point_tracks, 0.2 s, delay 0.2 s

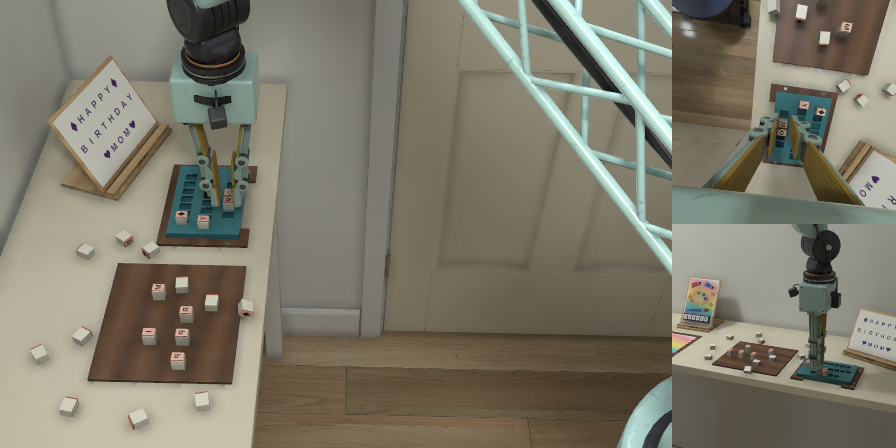R -176 -55 1446, -1 71 70, -100 -2 1, 22. Base. Camera 1035, 1 -71 -70
0: (219.6, 130.0, 1.362)
1: (238.5, 189.0, 1.446)
2: (212.2, 188.4, 1.446)
base: (0.000, 0.000, 0.000)

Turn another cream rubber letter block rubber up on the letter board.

0: (194.4, 131.6, 1.326)
1: (216.6, 191.7, 1.411)
2: (189.1, 187.2, 1.417)
